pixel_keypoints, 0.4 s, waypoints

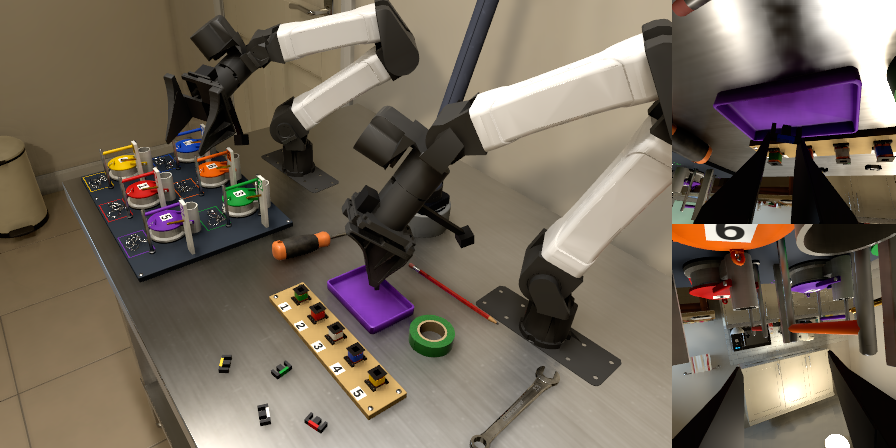R -272 -146 983, -49 73 -49, 87 34 -37, 75. L 58 75 797, -54 73 41, 8 53 -84, 24. Camera 556, 1 -82 -57

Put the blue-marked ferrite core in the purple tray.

R389319500 L586504513541605514537580509
